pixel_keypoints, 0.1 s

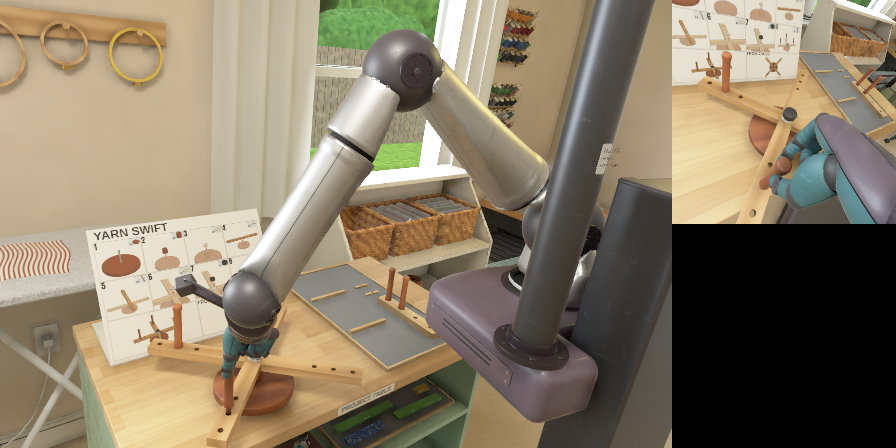R -178 240 813, -34 88 34, 16 -30 94, 4, tips 15 31 124, 16 57 125, 7 45 63, -10 42 56, -22 42 51. Camera 1479, 9 -93 -35

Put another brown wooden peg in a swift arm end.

R414630501392721503396711498t502516495i502484494m500500500r500499501l500500500
